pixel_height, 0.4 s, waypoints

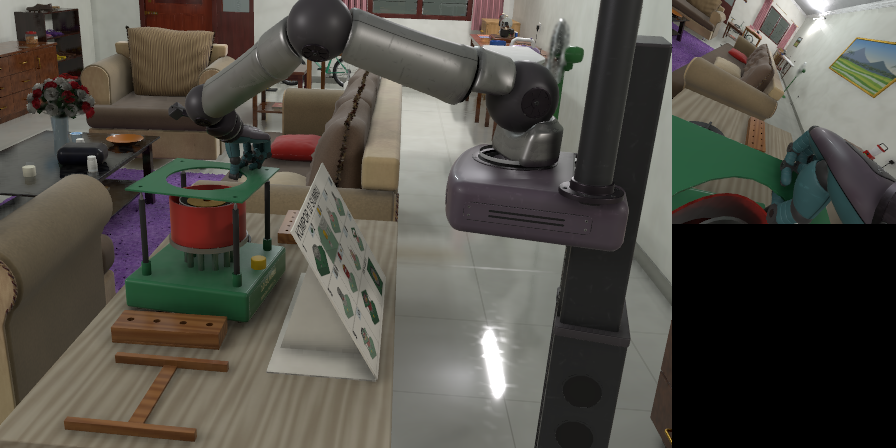R -177 425 1462, 11 97 23, 44 -25 86, 6, tips 16 16 108, 19 29 94, 6 44 74, -9 31 94, -21 39 59. Base. Camera 666, 1 35 94, 100 -3 0

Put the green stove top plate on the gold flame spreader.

R248178224498500500499t500501499i500502502m500500500r500501502l500500500
